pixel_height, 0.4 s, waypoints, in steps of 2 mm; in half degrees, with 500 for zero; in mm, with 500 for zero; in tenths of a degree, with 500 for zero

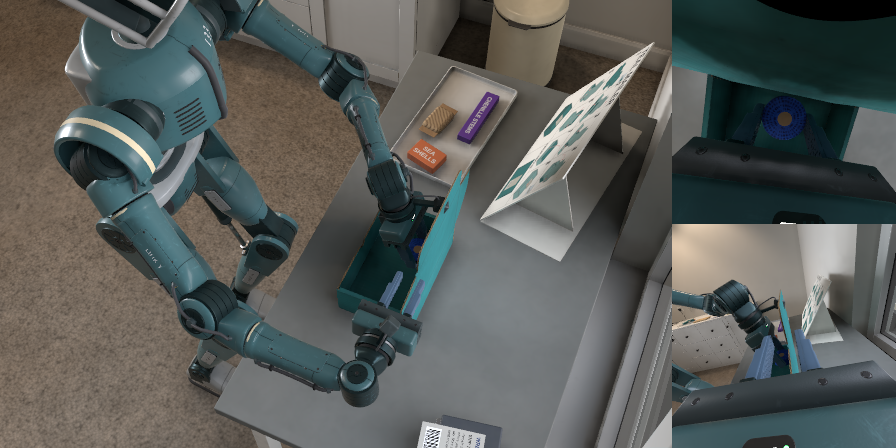R 57 1284 730, 43 4 90, 90 2 -43, 30. L 83 1427 887, 28 95 -15, -44 -1 -90, 54. Base. Camera 2322, -5 83 56, 100 5 0

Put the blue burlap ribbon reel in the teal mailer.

R407283519499500500500 L415263424500500500497 B500500500
